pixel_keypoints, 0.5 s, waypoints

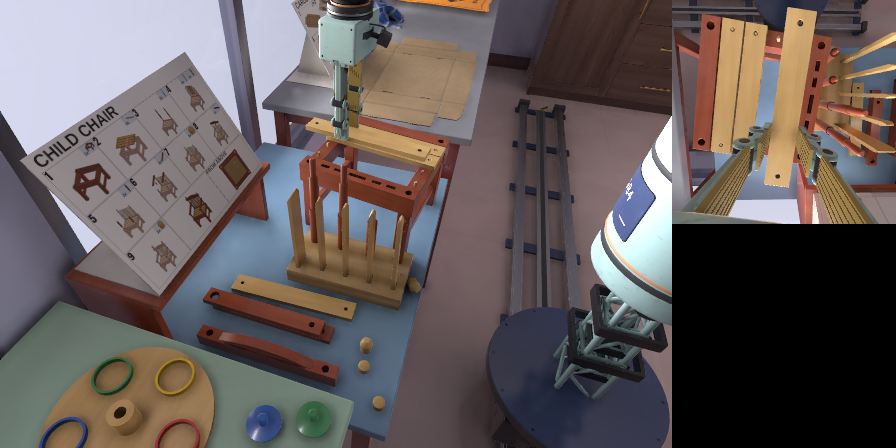R 26 -235 977, -1 73 68, -45 61 -66, 45. Base. Camera 819, 0 -72 -70

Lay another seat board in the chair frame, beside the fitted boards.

R521300563524360554514376565 B500500500
